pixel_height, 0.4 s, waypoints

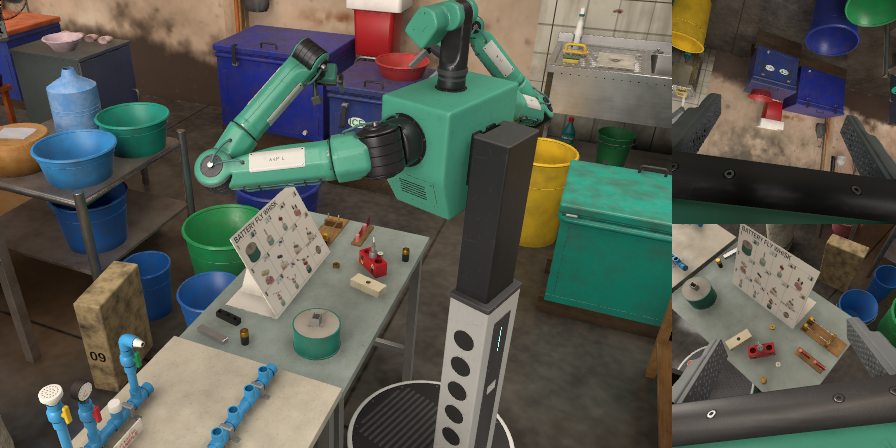R 282 613 2008, -73 64 -24, -40 -12 91, 110. L -41 573 1733, 11 63 77, -99 0 14, 110. Base. Camera 1277, 0 51 86, 100 0 0

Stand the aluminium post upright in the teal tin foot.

R422071668501500500500 L320086707501500500500 B500500499
